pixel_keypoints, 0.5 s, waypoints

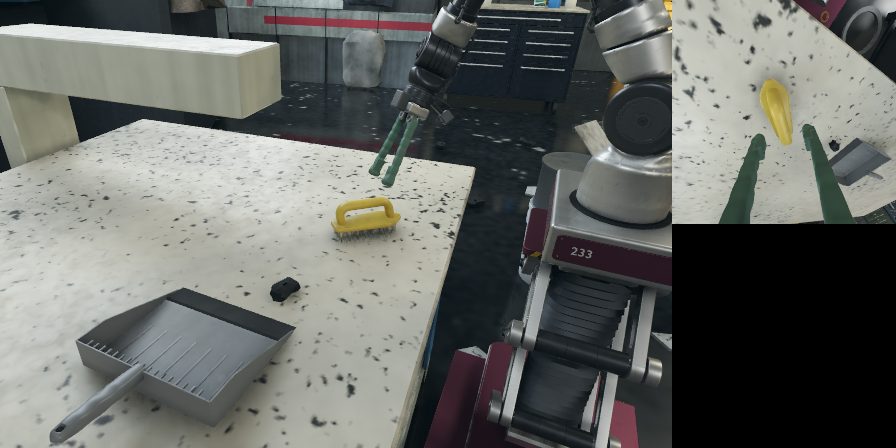R 99 -108 1000, -40 88 25, 31 39 -87, 56. Camera 1309, 2 -87 -48

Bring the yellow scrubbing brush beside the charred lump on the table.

R554397525522462520535480521
